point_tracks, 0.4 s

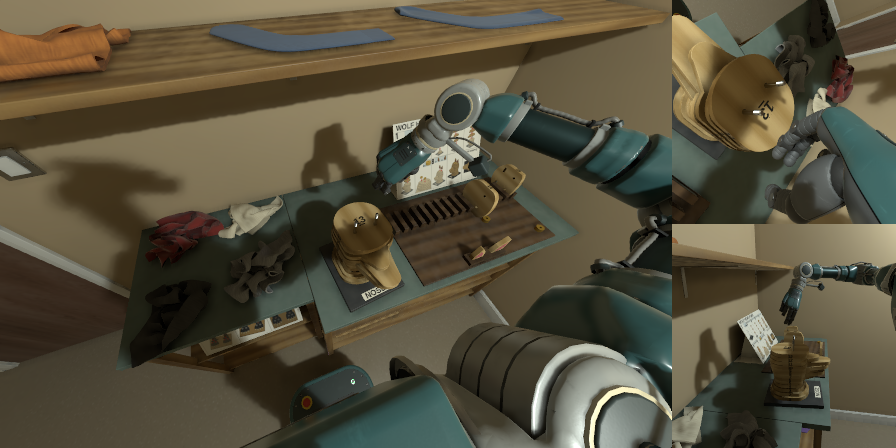R 144 -102 560, 10 16 98, -88 48 2, 26, tips 15 26 124, 24 67 125, 6 67 125, -10 40 66, -21 39 59. Base. Head -20 53. Camera 719, 0 -60 -80
0: (401.4, 161.5, 0.442)
1: (400.6, 177.7, 0.559)
2: (384.3, 186.6, 0.560)
3: (0.015, 0.026, 0.124)
4: (0.024, 0.067, 0.125)
5: (0.006, 0.067, 0.125)
6: (-0.010, 0.040, 0.066)
7: (-0.021, 0.039, 0.059)
base: (0.000, 0.000, 0.000)
head: (-0.351, 0.930)

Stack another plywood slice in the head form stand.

0: (433.0, 142.9, 0.492)
1: (421.7, 164.2, 0.611)
2: (406.6, 170.6, 0.607)
5: (0.006, 0.068, 0.125)
7: (-0.021, 0.039, 0.058)
head: (-0.350, 0.929)
